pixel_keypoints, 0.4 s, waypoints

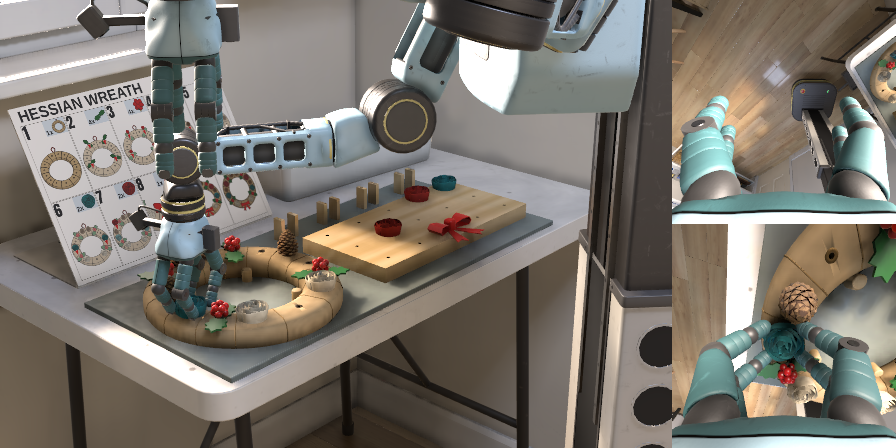R -206 111 1587, 2 92 38, 47 -34 81, 24, tips 20 -20 129, 19 20 130, -19 21 130, -19 -21 130. L -133 -77 1031, 2 93 38, -5 -37 93, 112, tips 19 66 131, 19 -66 131, -19 -66 131, -19 66 131. Base. Camera 754, -1 -93 -37

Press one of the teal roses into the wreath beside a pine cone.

R349488498344616495365595500t499495500i500504500m500505500r500495500 L348178500 B500500500
